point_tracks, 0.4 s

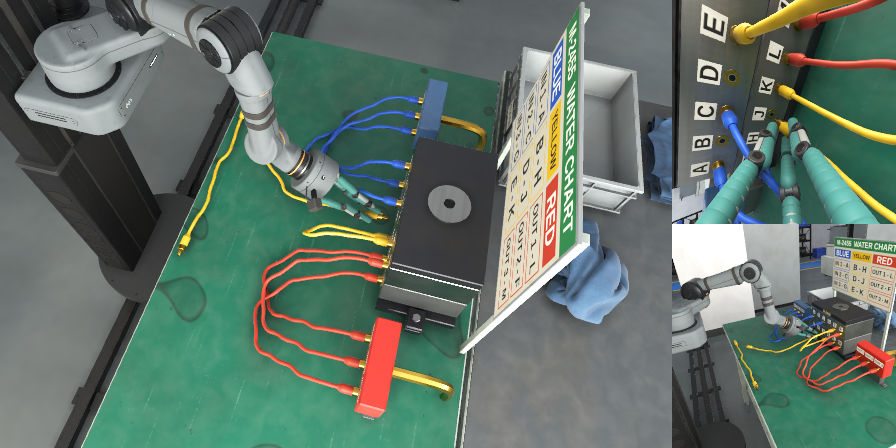R 81 -30 1169, 76 47 45, -51 86 -3, 21. Base. Camera 1081, 6 -48 -88
0: (330.3, 184.7, 1.115)
1: (373.6, 203.0, 1.169)
2: (364.7, 217.7, 1.168)
base: (0.000, 0.000, 0.000)

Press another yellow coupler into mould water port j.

0: (330.5, 184.7, 1.115)
1: (372.6, 204.8, 1.170)
2: (366.0, 215.8, 1.169)
